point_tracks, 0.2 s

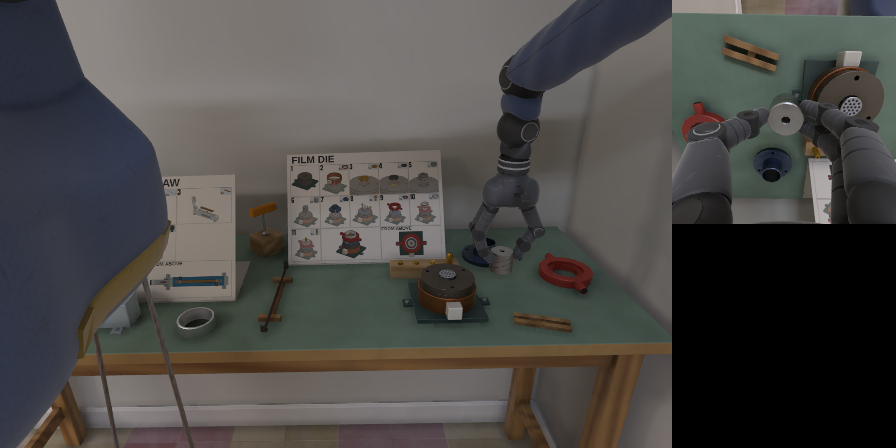R 359 58 968, 4 91 41, -100 1 7, 38, tips 0 -30 176, 15 30 178, -15 30 178. Base. Camera 1410, -4 -91 -41
0: (508.6, 197.5, 0.919)
1: (516.1, 249.7, 0.966)
2: (488.5, 249.9, 0.970)
3: (0.000, -0.030, 0.176)
4: (0.015, 0.030, 0.178)
5: (-0.015, 0.030, 0.178)
base: (0.000, 0.000, 0.000)

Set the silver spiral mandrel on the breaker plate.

0: (484.3, 193.8, 0.918)
1: (489.3, 246.4, 0.965)
2: (468.7, 246.5, 0.968)
3: (0.000, -0.016, 0.171)
4: (0.015, 0.019, 0.175)
5: (-0.015, 0.019, 0.175)
